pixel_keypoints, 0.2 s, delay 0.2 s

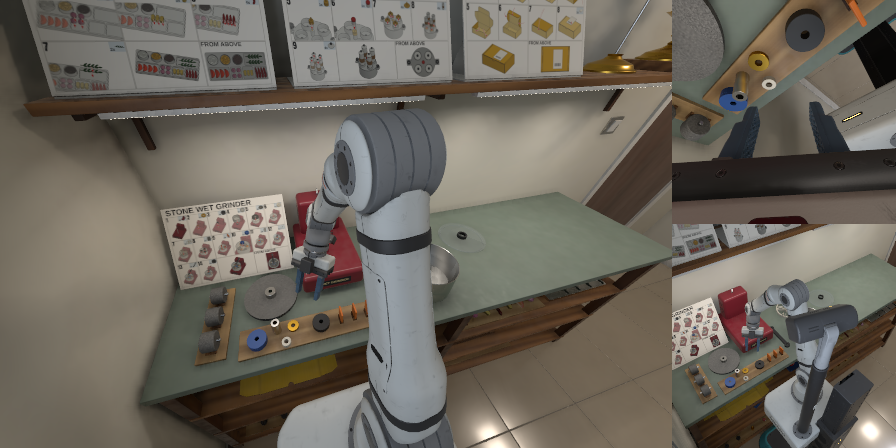R -81 194 660, -19 95 25, 90 27 -34, 49. Base. Camera 731, 0 -78 -63

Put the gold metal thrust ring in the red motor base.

R471581566448621555463643536 B500500500
